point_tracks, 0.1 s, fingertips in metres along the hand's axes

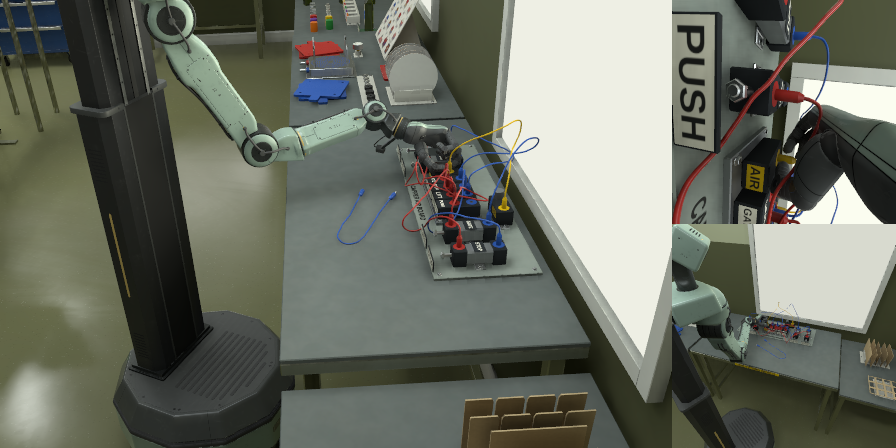R 319 -154 1892, 47 81 -35, 87 -36 34, 7, tips 22 38 129, 24 75 130, 8 53 85, -13 49 77. Base. Camera 906, -4 -86 -51
0: (427.2, 134.8, 1.933)
1: (445.5, 169.4, 1.887)
2: (453.3, 166.2, 1.897)
3 thumb: (0.022, 0.038, 0.129)
4 index: (0.024, 0.075, 0.130)
5 middle: (0.008, 0.053, 0.085)
6 ring: (-0.013, 0.049, 0.077)
base: (0.000, 0.000, 0.000)

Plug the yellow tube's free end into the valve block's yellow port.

0: (427.1, 134.9, 1.934)
1: (444.9, 169.6, 1.887)
2: (453.8, 166.0, 1.897)
3 thumb: (0.023, 0.035, 0.129)
4 index: (0.023, 0.078, 0.130)
5 middle: (0.008, 0.053, 0.089)
6 ring: (-0.013, 0.048, 0.079)
base: (0.000, 0.000, -0.001)
